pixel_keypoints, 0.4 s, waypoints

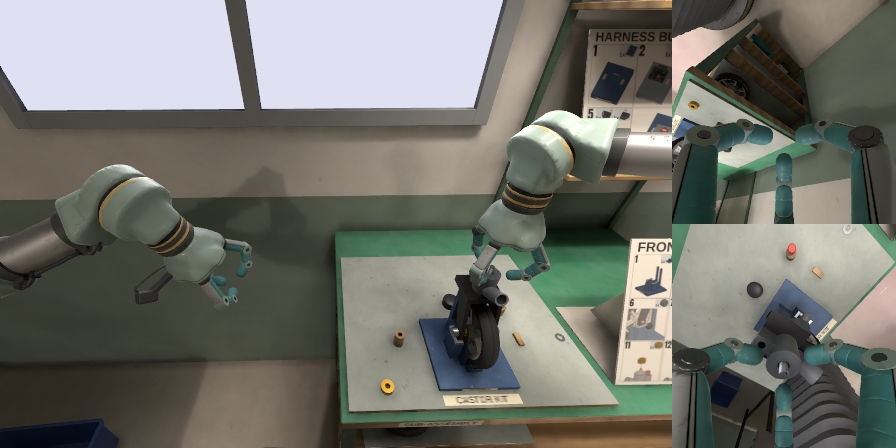R 281 90 520, 0 80 60, 12 60 -79, 47, tips 0 -32 132, 27 16 132, -27 16 132. L -192 113 537, 29 59 75, -94 2 35, 28, tips 0 22 133, 19 -11 133, -19 -11 132. Base. Camera 613, 0 -80 -60

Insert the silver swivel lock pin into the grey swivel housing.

R729503431684561448708610432t500501500i500500500m501499500 L355539500387587502409589498t500500500i500500500m500500500 B500500500
